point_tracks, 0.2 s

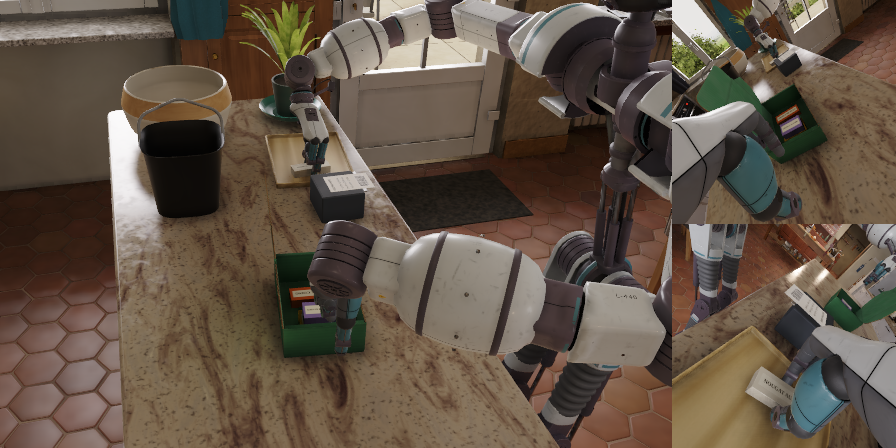R -68 -161 1910, -13 85 51, 35 52 -78, 16, tips 21 32 153, 23 83 155, 9 54 88. L 0 170 1139, -3 84 54, 22 53 -82, 38, tips 21 -18 153, 22 -98 155, 9 -55 93. Base. Camera 938, 3 -84 -55
0: (315.4, 124.2, 1.848)
1: (308.1, 161.4, 1.924)
2: (312.3, 167.4, 1.896)
3: (0.021, 0.032, 0.153)
4: (0.023, 0.083, 0.155)
5: (0.009, 0.054, 0.088)
10: (337.4, 267.6, 1.074)
11: (338.9, 338.3, 1.115)
12: (331.3, 315.1, 1.162)
13: (0.021, -0.018, 0.153)
14: (0.022, -0.098, 0.155)
15: (0.009, -0.055, 0.093)
base: (0.000, 0.000, 0.000)

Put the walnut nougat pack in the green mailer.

0: (315.4, 124.2, 1.848)
1: (309.0, 162.6, 1.918)
2: (311.4, 166.0, 1.902)
3: (0.022, 0.041, 0.151)
4: (0.024, 0.076, 0.153)
5: (0.009, 0.054, 0.084)
10: (337.5, 267.7, 1.074)
11: (339.0, 338.4, 1.115)
12: (331.4, 315.2, 1.162)
15: (0.008, -0.055, 0.093)
